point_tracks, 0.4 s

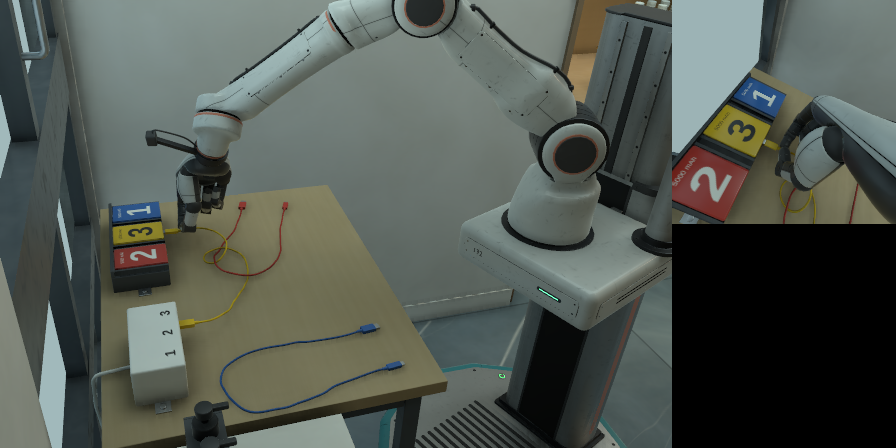R -314 16 1366, -17 96 23, -29 -27 92, 0, tips 23 58 155, 26 75 158, 9 64 89, -14 62 79, -31 59 72. Base. Camera 773, 4 -85 -52
0: (190.6, 174.4, 1.338)
1: (183.9, 232.3, 1.357)
2: (183.2, 229.5, 1.375)
3: (0.023, 0.058, 0.155)
4: (0.026, 0.075, 0.158)
5: (0.009, 0.064, 0.089)
6: (-0.014, 0.062, 0.079)
7: (-0.031, 0.059, 0.072)
base: (0.000, 0.000, 0.000)

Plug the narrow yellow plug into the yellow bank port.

0: (187.9, 174.3, 1.336)
1: (181.1, 232.2, 1.355)
2: (180.4, 229.4, 1.373)
3: (0.027, 0.076, 0.145)
4: (0.030, 0.058, 0.146)
5: (0.009, 0.063, 0.091)
6: (-0.014, 0.061, 0.080)
